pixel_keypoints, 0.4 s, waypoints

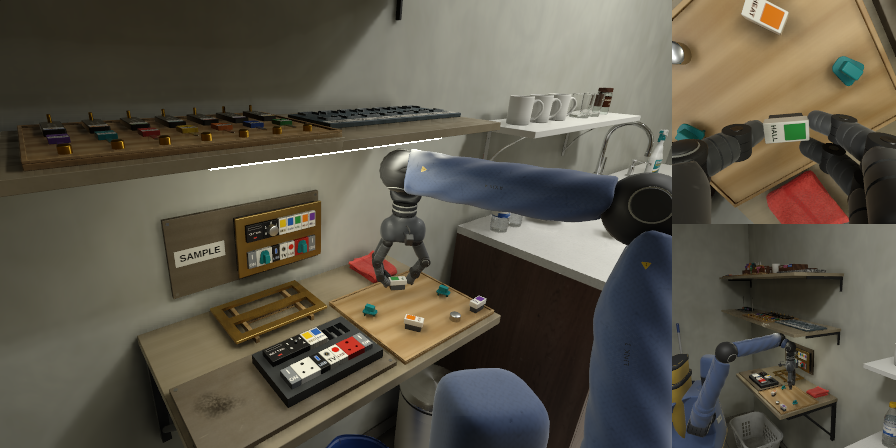R 163 138 1045, -2 92 39, -100 -2 1, 37, tips 0 -30 177, 15 32 178, -15 27 178. Base. Camera 602, 2 -93 -38

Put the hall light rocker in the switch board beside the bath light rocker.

R537534429542603423526597439t500507499i500493499m500498500 B500500500
